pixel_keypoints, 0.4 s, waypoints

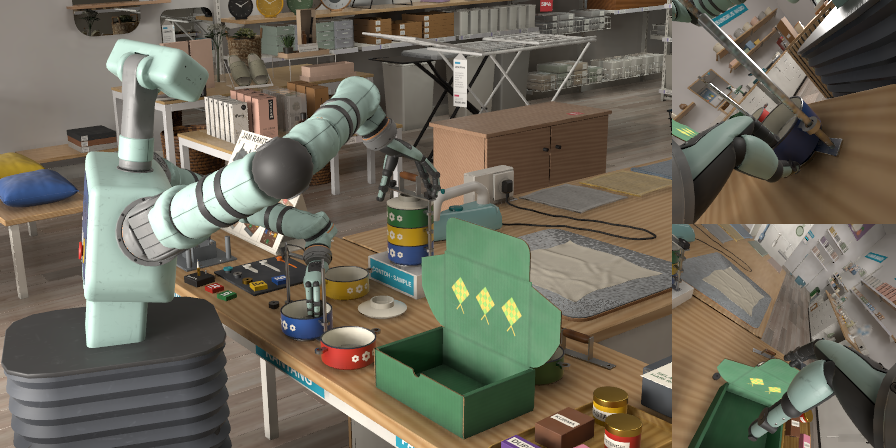R 129 -56 1713, 3 96 29, 96 -11 25, 81, tips 13 -10 103, 18 89 104, 3 90 105. L -52 195 2078, 0 100 5, -3 -5 100, 1, tips 13 -30 105, 17 -42 105, 3 -46 105. Base. Camera 812, -4 -96 -29

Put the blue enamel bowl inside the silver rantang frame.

R568357500543457500595449500 L476550500475630502476632499t500503500i501498501m500498500 B500500500
